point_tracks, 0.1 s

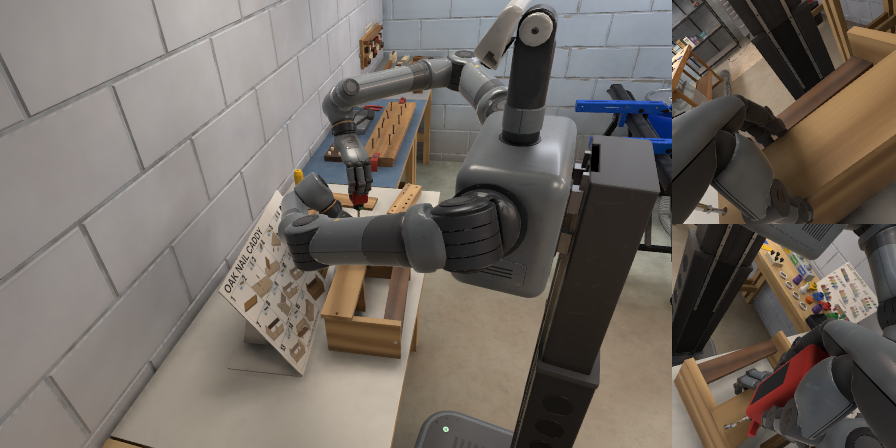R 63 -101 1173, 6 85 52, 28 49 -83, 35, tips 17 20 124, 26 71 125, 6 72 124, -14 64 121. L 49 95 1207, 8 86 50, -94 -9 32, 69, tips 17 -5 124, 28 -91 125, 6 -90 125, -16 -88 121. Base. Camera 892, -8 -82 -57
0: (357.1, 141.6, 1.110)
1: (355.5, 180.5, 1.196)
2: (362.3, 189.2, 1.150)
3: (0.017, 0.020, 0.124)
4: (0.026, 0.071, 0.125)
5: (0.006, 0.072, 0.124)
6: (-0.014, 0.064, 0.121)
10: (350.4, 219.7, 1.147)
11: (337.7, 256.1, 1.221)
12: (369.2, 260.0, 1.193)
13: (0.017, -0.005, 0.124)
14: (0.028, -0.091, 0.125)
15: (0.006, -0.090, 0.125)
16: (-0.016, -0.088, 0.121)
base: (0.000, 0.000, 0.000)

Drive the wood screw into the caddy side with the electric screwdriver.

0: (356.0, 142.7, 1.110)
1: (355.6, 182.5, 1.190)
2: (360.5, 189.0, 1.157)
3: (0.025, 0.071, 0.100)
4: (0.023, 0.039, 0.113)
5: (0.006, 0.052, 0.117)
6: (-0.016, 0.064, 0.121)
10: (350.2, 219.6, 1.147)
11: (340.2, 256.5, 1.219)
12: (366.4, 259.7, 1.195)
13: (0.020, -0.042, 0.118)
14: (0.028, -0.068, 0.124)
15: (0.008, -0.079, 0.124)
16: (-0.022, -0.084, 0.121)
